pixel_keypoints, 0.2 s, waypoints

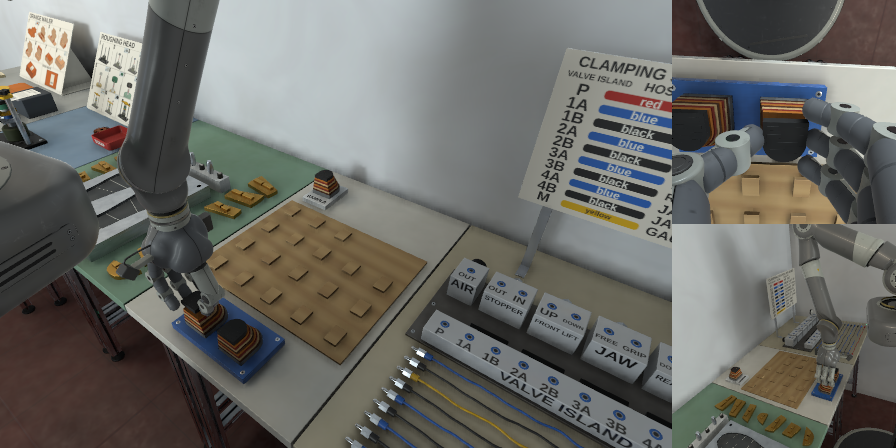R -255 132 748, 0 79 62, -80 -37 48, 36, tips 0 -30 176, 30 25 178, 0 29 179, -30 26 178. Base. Camera 1451, 1 -80 -60

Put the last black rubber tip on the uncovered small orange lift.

R346538500367618507353602497t500503498i500500500m500493499r500500500
